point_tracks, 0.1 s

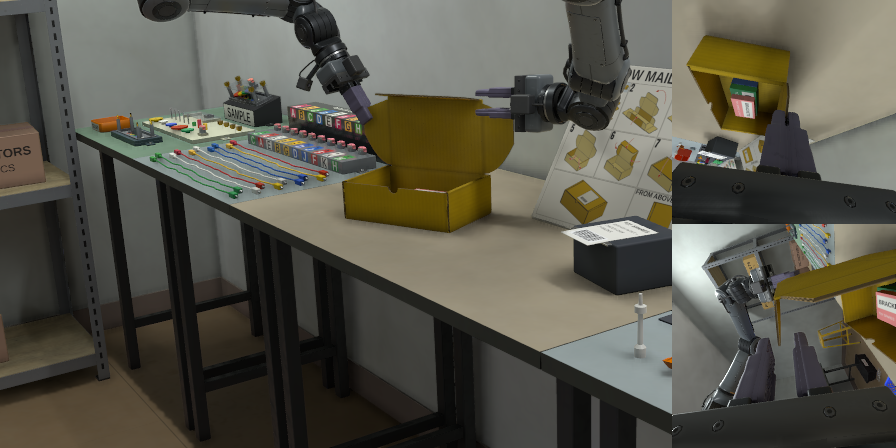R 263 -214 1769, -75 -9 65, 3 98 17, 23. L 61 -214 1998, 49 86 -12, 63 -25 74, 2. Base. Camera 1327, -7 -96 -27
0: (544.9, 102.4, 1.691)
1: (484.2, 89.3, 1.765)
2: (484.3, 113.7, 1.773)
10: (336.0, 64.2, 2.012)
11: (368.8, 114.3, 2.006)
12: (362.1, 116.2, 1.990)
base: (0.000, 0.000, 0.000)

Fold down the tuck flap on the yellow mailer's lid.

0: (556.4, 93.5, 1.666)
1: (498.7, 88.1, 1.754)
2: (498.1, 112.4, 1.753)
10: (335.8, 64.5, 2.012)
11: (368.5, 114.6, 2.005)
12: (362.4, 116.3, 1.991)
